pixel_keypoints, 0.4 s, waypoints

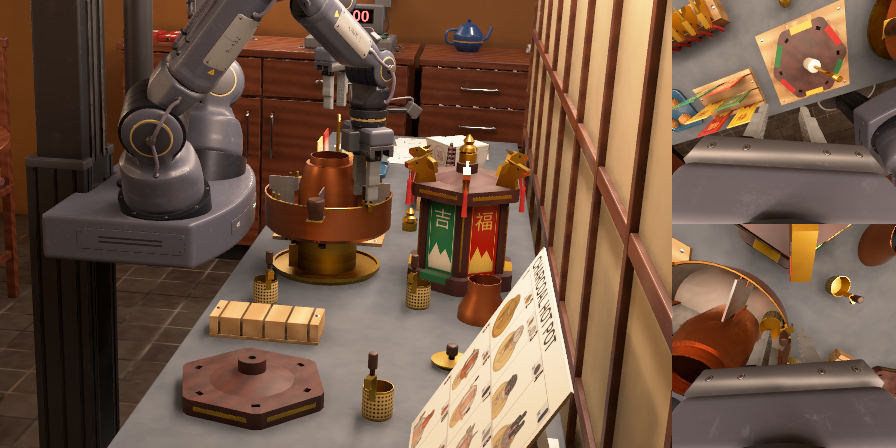R 53 -59 1868, -3 96 28, 44 27 -86, 36. L -2 -268 2286, -3 96 28, -52 23 -82, 44. Base. Camera 651, 4 -96 -28

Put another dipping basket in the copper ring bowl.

R532315490 L500235500 B500500500
